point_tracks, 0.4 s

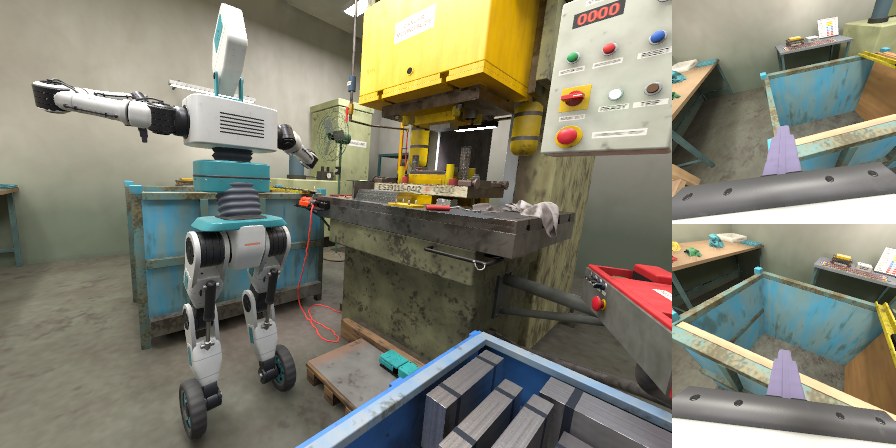R -576 -403 1747, -69 48 54, 56 -11 82, 0. L -936 -415 1370, -47 36 81, 86 -4 51, 0. Base. Camera 890, 4 -99 -16
0: (252.9, 146.4, 1.682)
1: (241.3, 158.3, 1.739)
2: (243.9, 158.6, 1.755)
10: (141.4, 122.3, 1.273)
11: (146.1, 138.5, 1.375)
12: (141.2, 138.1, 1.365)
base: (0.000, 0.000, 0.000)

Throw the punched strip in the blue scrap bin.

0: (253.0, 146.2, 1.680)
1: (241.4, 158.1, 1.737)
2: (244.1, 158.3, 1.754)
10: (141.4, 122.1, 1.271)
11: (146.2, 138.2, 1.373)
12: (141.1, 137.7, 1.363)
base: (0.016, 0.000, -0.014)
